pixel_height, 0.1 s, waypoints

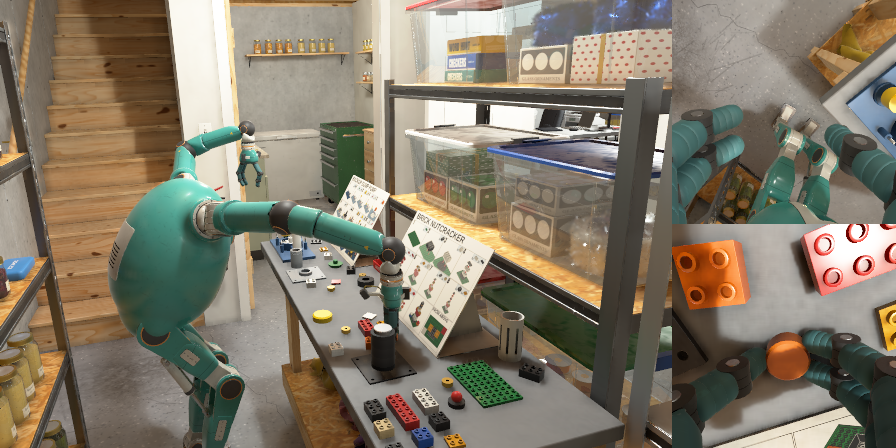R 127 666 1251, 1 100 1, 4 -1 100, 22, tips 0 -19 145, 12 20 146, -12 20 146. L -389 440 2244, 0 100 0, 87 0 -50, 55, tips 0 37 146, 12 -35 146, -12 -35 146. Base. Camera 683, -1 27 96, 100 3 0

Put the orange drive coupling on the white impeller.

R391327034500500500485t500507498i500494499m500495499 L250182242500500500501t500500500i500500500m500500500 B500500500
